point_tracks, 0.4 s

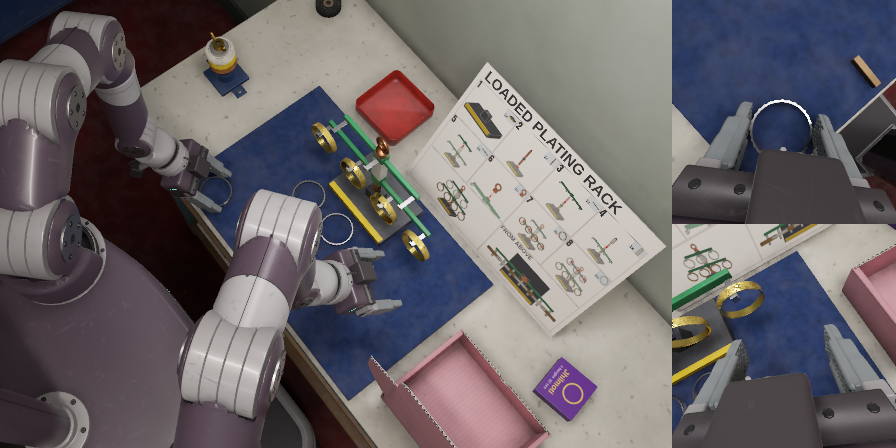R 81 97 1294, 64 4 77, 31 90 -31, 80. L -230 -66 1461, 50 39 77, -21 92 -33, 64. Base. Camera 1387, 1 -34 -94
0: (337.3, 281.1, 1.202)
1: (372.6, 253.1, 1.309)
2: (391.7, 307.2, 1.279)
10: (175.3, 161.2, 1.369)
11: (210.8, 209.0, 1.448)
12: (222.1, 169.6, 1.475)
base: (0.000, 0.000, 0.000)

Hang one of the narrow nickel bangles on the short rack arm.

0: (337.3, 280.9, 1.202)
1: (372.6, 253.0, 1.310)
2: (391.7, 307.1, 1.279)
10: (174.9, 158.0, 1.355)
11: (211.3, 203.2, 1.437)
12: (221.3, 169.5, 1.460)
